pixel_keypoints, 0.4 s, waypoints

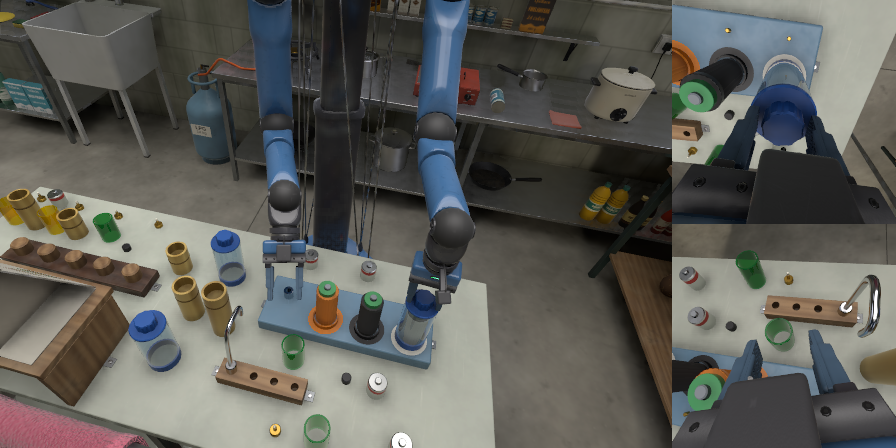R -116 159 869, 0 100 -1, -100 0 -9, 54. L 197 166 850, -6 71 70, 95 25 -17, 54. Base. Camera 925, 6 -71 -70

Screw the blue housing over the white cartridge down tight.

R448524500 L600559500593612505581607495 B500500500
